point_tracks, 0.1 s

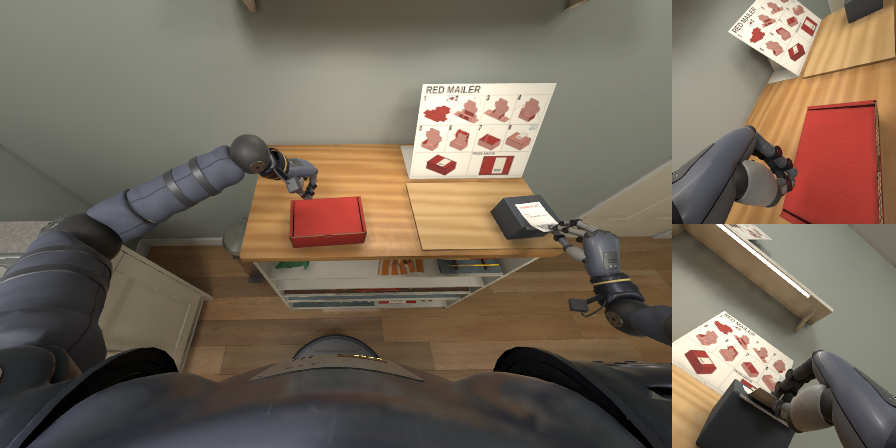R 583 15 592, -8 -45 89, -4 -89 -46, 0, tips 15 41 124, 24 51 126, 6 52 125, -9 40 58, -21 39 53. L -82 -83 631, 0 54 84, -69 60 -39, 0, tips 15 -42 124, 23 -50 125, 7 -50 125, -10 -41 60, -22 -41 54. Base. Head 0 57. Camera 1495, 0 -54 -84
0: (608.5, 255.2, 0.485)
1: (554.2, 232.1, 0.597)
2: (557.3, 225.4, 0.587)
3: (0.015, 0.041, 0.124)
4: (0.024, 0.051, 0.126)
5: (0.006, 0.052, 0.125)
6: (-0.009, 0.040, 0.058)
7: (-0.021, 0.039, 0.053)
10: (300.5, 160.5, 0.530)
11: (303.3, 195.6, 0.627)
12: (308.6, 191.7, 0.635)
13: (0.015, -0.042, 0.124)
14: (0.023, -0.050, 0.125)
15: (0.007, -0.050, 0.125)
16: (-0.010, -0.041, 0.060)
17: (-0.022, -0.041, 0.054)
base: (0.000, 0.000, 0.000)
head: (-0.002, 0.997)

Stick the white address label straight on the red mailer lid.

0: (616.4, 253.0, 0.472)
1: (559.3, 229.8, 0.583)
2: (562.6, 223.0, 0.574)
3: (0.016, 0.052, 0.120)
4: (0.022, 0.044, 0.123)
5: (0.006, 0.046, 0.122)
6: (-0.010, 0.041, 0.057)
7: (-0.021, 0.040, 0.052)
10: (300.4, 160.6, 0.530)
11: (303.3, 195.7, 0.626)
12: (308.6, 191.7, 0.634)
13: (0.015, -0.045, 0.123)
14: (0.023, -0.049, 0.125)
15: (0.006, -0.049, 0.124)
17: (-0.021, -0.041, 0.054)
base: (0.000, 0.000, -0.001)
